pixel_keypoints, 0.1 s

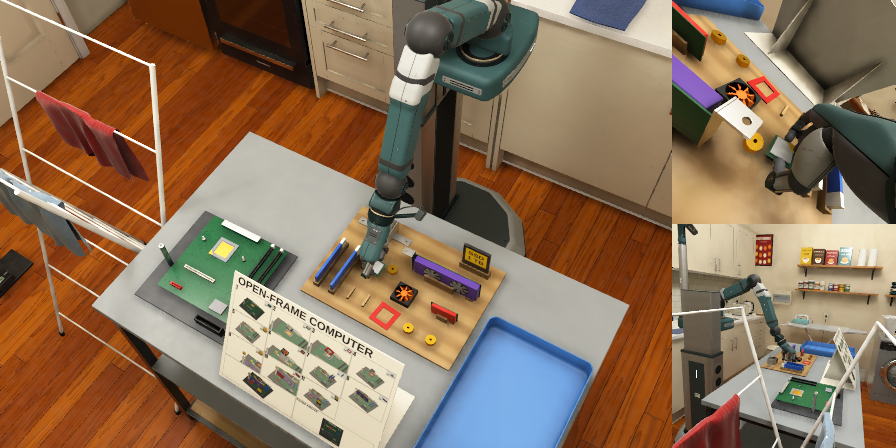R 100 107 1777, 9 56 82, -54 72 -43, 18, tips 17 24 106, 17 70 107, 6 44 68. Base. Camera 1547, -9 -57 -82

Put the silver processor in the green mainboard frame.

R533527486538561485534571489t501507498i501494498m500501498 B500500500
